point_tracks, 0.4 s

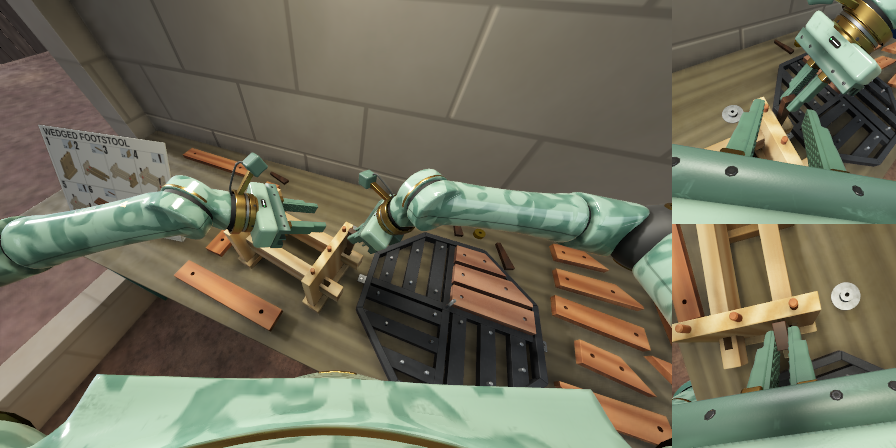R 45 27 516, -45 30 84, 53 -67 52, 10. L -42 -13 442, 81 4 59, 36 75 -55, 40. Base. Camera 616, 0 -61 -80
0: (389.1, 218.1, 0.415)
1: (351.6, 239.5, 0.508)
2: (358.1, 230.1, 0.524)
10: (250.5, 212.1, 0.372)
11: (318.5, 228.2, 0.426)
12: (309.0, 205.6, 0.459)
base: (0.000, 0.000, 0.000)

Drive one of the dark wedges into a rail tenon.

0: (386.2, 220.0, 0.423)
1: (351.0, 238.7, 0.519)
2: (355.2, 232.6, 0.529)
10: (250.6, 212.2, 0.372)
11: (318.7, 228.2, 0.426)
12: (309.1, 205.6, 0.459)
